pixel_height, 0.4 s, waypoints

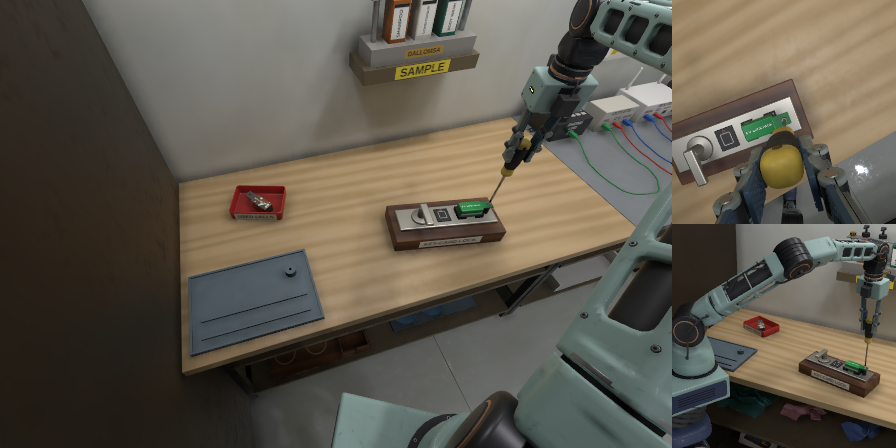R 410 468 586, -1 100 6, 100 1 2, 31. Base. Head 12 51. Camera 735, 0 78 63, 100 0 0

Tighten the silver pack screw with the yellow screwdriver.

R515152263500610501469 B500500500 E499500
